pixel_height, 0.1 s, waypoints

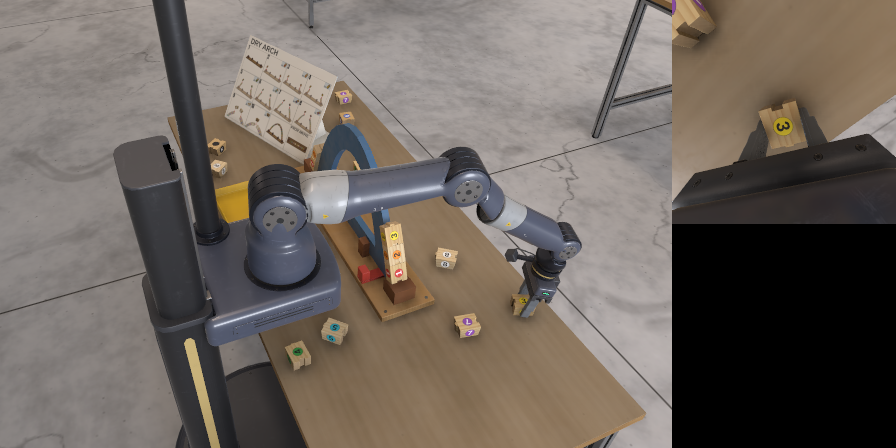R 478 1153 988, -18 98 1, 4 0 100, 43. Base. Camera 1170, 0 67 74, 100 -1 0

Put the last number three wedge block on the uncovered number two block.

R523302021501501500490 B500500500
